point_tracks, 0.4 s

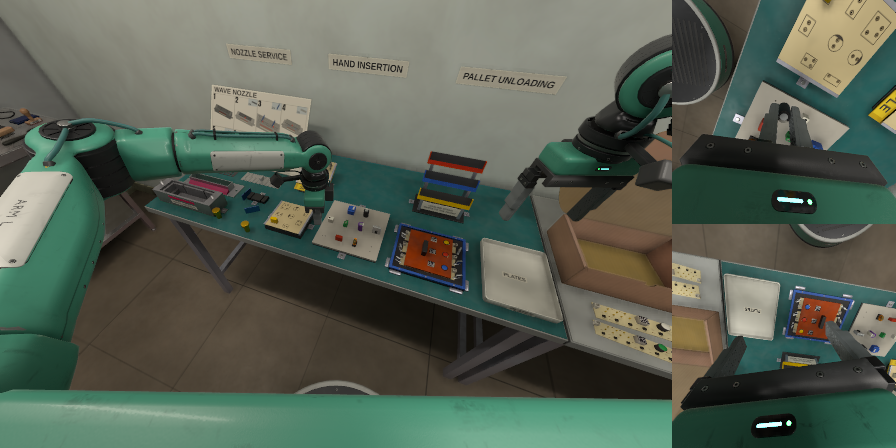R 357 -20 413, 0 67 74, -100 -1 1, 110. L -51 -18 676, 0 67 74, 2 -74 67, 16. Camera 565, 0 -67 -74
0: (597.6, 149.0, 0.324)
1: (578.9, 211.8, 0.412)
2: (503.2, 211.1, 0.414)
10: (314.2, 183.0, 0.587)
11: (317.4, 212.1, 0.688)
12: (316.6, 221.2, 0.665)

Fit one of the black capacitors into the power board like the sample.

0: (597.5, 149.1, 0.324)
1: (578.9, 211.8, 0.413)
2: (503.2, 211.2, 0.414)
10: (306.5, 175.8, 0.599)
11: (309.2, 206.3, 0.698)
12: (311.5, 213.4, 0.679)
